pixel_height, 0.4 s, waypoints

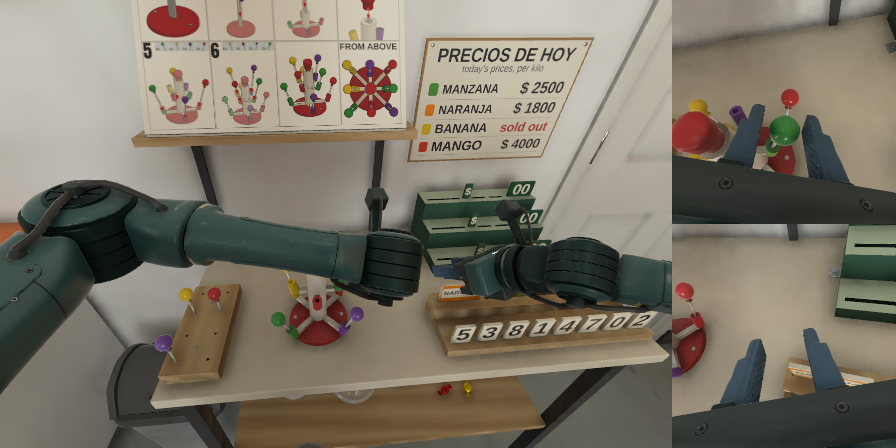R 208 362 375, -35 64 69, 89 0 45, 37. L 29 337 373, -13 64 75, 94 32 -11, 37. Base. Head -5 35. Camera 498, 0 58 82, 100 0 0

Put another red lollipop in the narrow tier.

R444266137500500500506 L350257184500499500500 B500500500
